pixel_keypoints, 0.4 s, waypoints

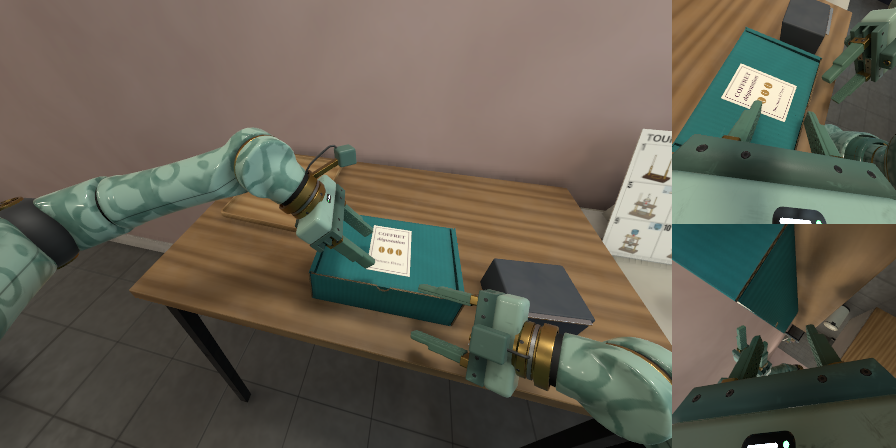R 132 133 400, -72 -10 69, -17 98 -3, 60. L 48 33 446, 71 55 44, -6 67 -74, 60. Base. Head 14 42. Camera 455, 0 -74 -67

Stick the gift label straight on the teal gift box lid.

R786664340658567376650657375 L410416475469512476477464479 B500500500 E500500
